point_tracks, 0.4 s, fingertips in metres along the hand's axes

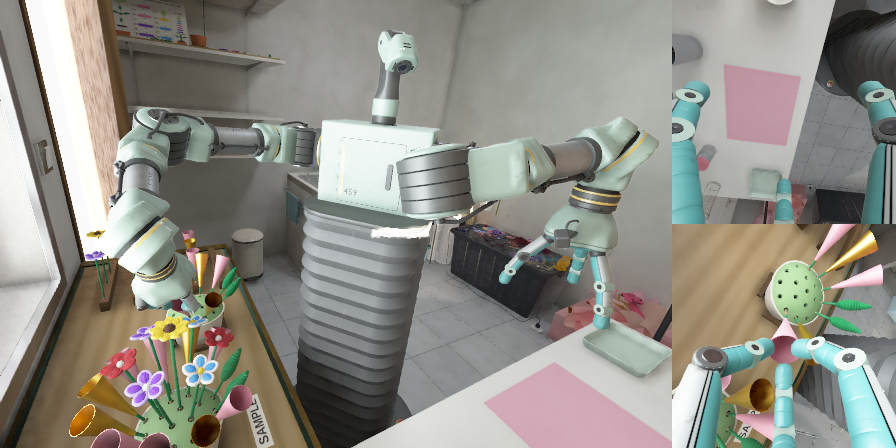R -308 148 605, -20 55 81, 85 -32 42, 20, tips 0 -19 146, 14 8 146, -16 9 146. L 385 113 538, -8 93 36, -92 -21 33, 142, tips 0 82 147, 71 -41 147, -71 -41 147. Base. Camera 591, 8 -93 -36
0: (161.1, 272.8, 0.508)
1: (165.9, 303.2, 0.597)
2: (187.8, 294.5, 0.614)
3 thumb: (0.000, -0.019, 0.146)
4 index: (0.014, 0.008, 0.146)
5 middle: (-0.016, 0.009, 0.146)
10: (582.2, 224.1, 0.495)
11: (505.4, 276.1, 0.565)
12: (613.9, 302.0, 0.511)
13 thumb: (0.000, 0.082, 0.147)
14 index: (0.071, -0.041, 0.147)
15 middle: (-0.071, -0.041, 0.147)
base: (0.000, 0.000, 0.000)

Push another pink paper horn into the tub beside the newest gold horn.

0: (166.1, 279.1, 0.538)
1: (171.8, 306.4, 0.628)
2: (189.0, 299.4, 0.642)
3 thumb: (0.000, -0.016, 0.145)
4 index: (0.011, 0.006, 0.145)
5 middle: (-0.013, 0.008, 0.145)
10: (582.8, 224.4, 0.495)
11: (505.9, 276.4, 0.564)
12: (614.5, 302.3, 0.511)
